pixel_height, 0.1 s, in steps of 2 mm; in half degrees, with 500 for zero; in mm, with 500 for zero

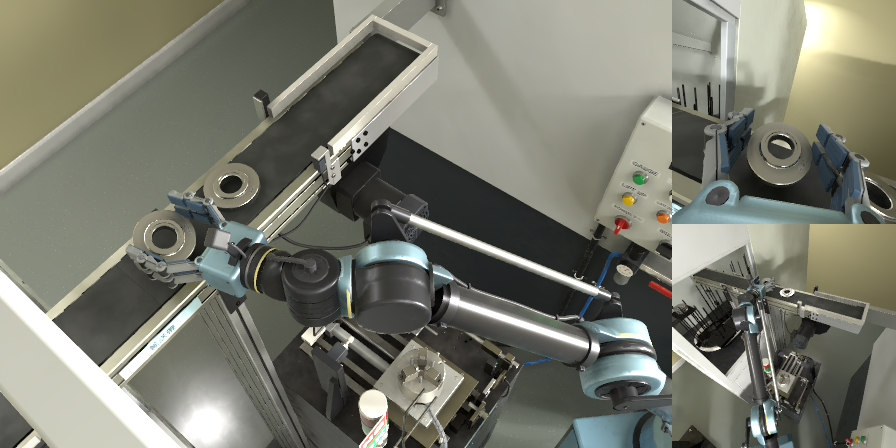R -314 752 492, -89 9 45, 45 1 89, 89. Camera 2218, -7 84 55, 100 8 0

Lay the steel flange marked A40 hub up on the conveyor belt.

R162233728499500497490
